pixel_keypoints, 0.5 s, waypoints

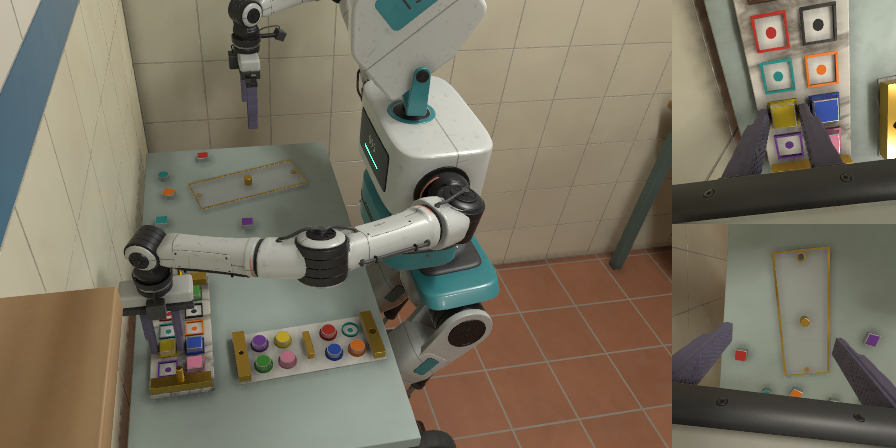R -223 -295 1597, -5 76 64, 23 64 -74, 128. L -333 237 1219, -5 76 65, 98 -9 17, 38. Base. Camera 1014, 5 -76 -64

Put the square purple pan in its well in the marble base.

R411265500410308500417351500 L332575513356636513323641512 B499500500
